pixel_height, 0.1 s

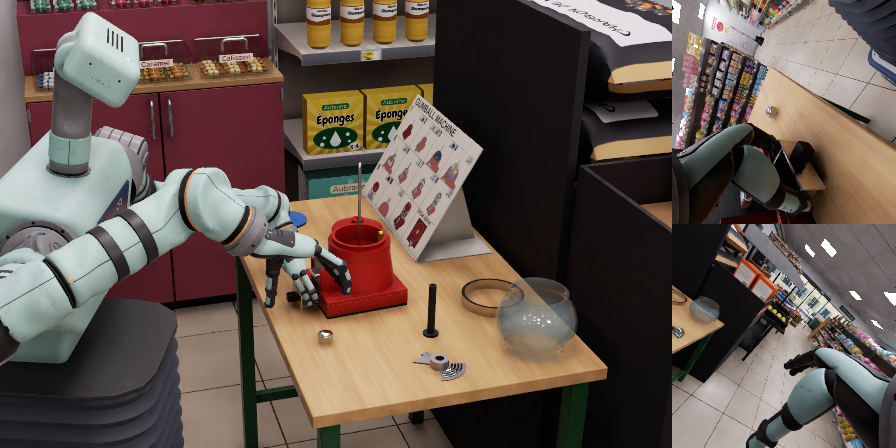R -39 626 1138, 20 97 11, 97 -21 9, 81, tips 13 -10 103, 18 89 104, 3 90 105. L -65 1012 1833, 32 94 11, -35 1 94, 56, tips 12 -4 105, 17 -75 108, 3 -70 105. Base. Camera 1037, 0 42 91, 100 0 0

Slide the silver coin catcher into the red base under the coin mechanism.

R305292411t500500500i500500500m500500500 L306293025500499500485t499486500i500499499m500510498 B500500500
